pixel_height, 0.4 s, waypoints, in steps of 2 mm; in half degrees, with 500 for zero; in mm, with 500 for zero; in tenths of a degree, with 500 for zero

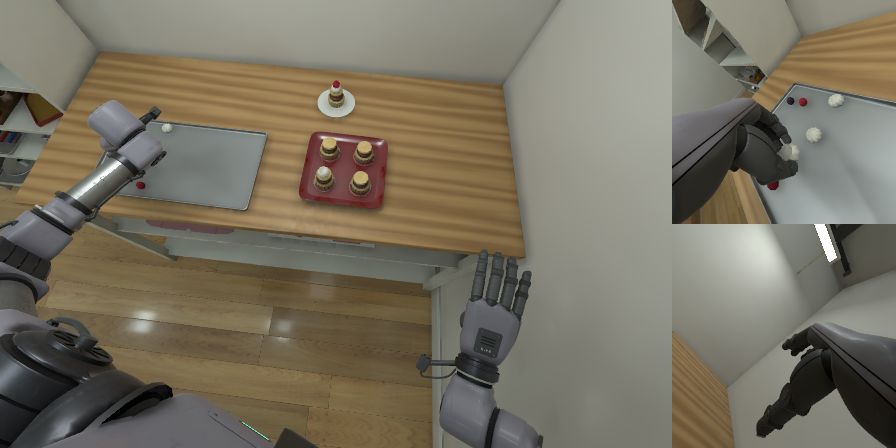R 272 522 91, 44 43 79, -7 -86 51, 96, tips 15 -12 123, 26 105 124, 5 106 125, -16 106 122, -40 102 103. L -528 649 460, -1 100 0, 86 1 -51, 24, tips 15 -28 125, 22 -67 125, 5 -65 126, -11 -41 61, -27 -39 55. Base. Camera 1525, 0 93 36, 100 0 0

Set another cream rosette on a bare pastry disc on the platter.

R482279501500500500500i500500500m500500500r500500500 L179151451500554499485t501494499i500502500m500503499r500500500l500500500 B500500500
